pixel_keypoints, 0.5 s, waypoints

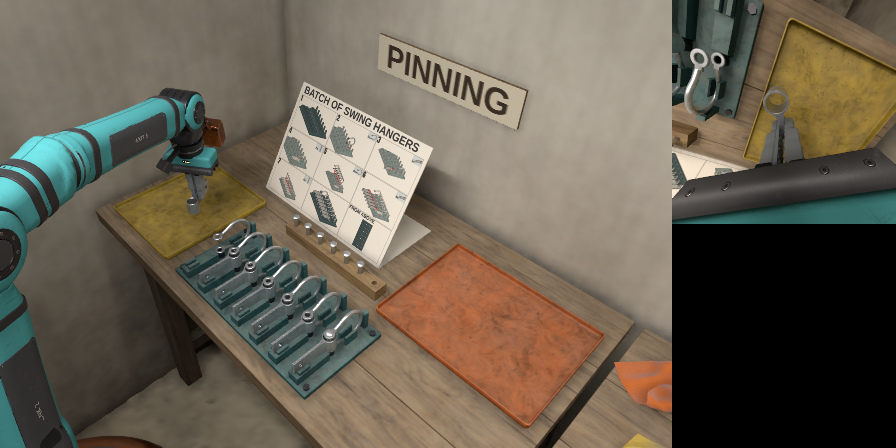R -329 -74 1286, 0 75 66, -98 -13 15, 4. Base. Camera 900, 0 -75 -66

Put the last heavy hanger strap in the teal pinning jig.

R347407454359469462354474452
